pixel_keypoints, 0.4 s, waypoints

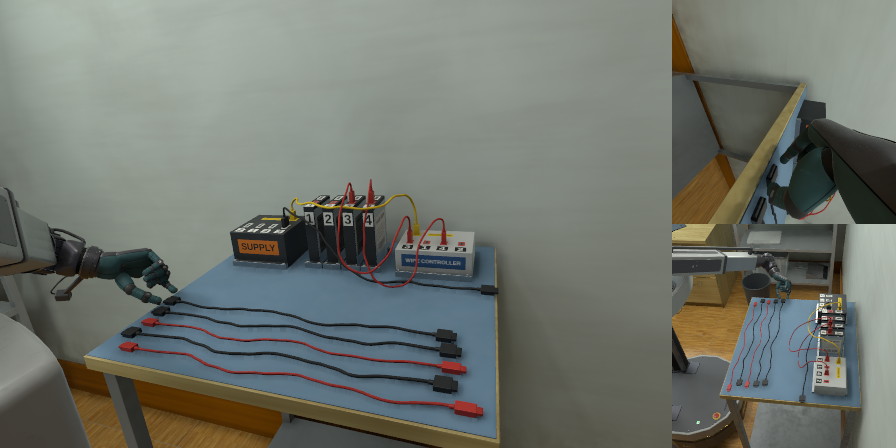R -361 146 837, 81 58 -10, 35 -33 88, 13, tips 15 25 122, 15 70 123, 6 36 87, -8 31 78, -18 32 70. Base. Camera 386, -9 -95 -31

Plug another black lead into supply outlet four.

R293559494332615498341605491t500500500i500500500m500500500r499500499l500500501 B500500500
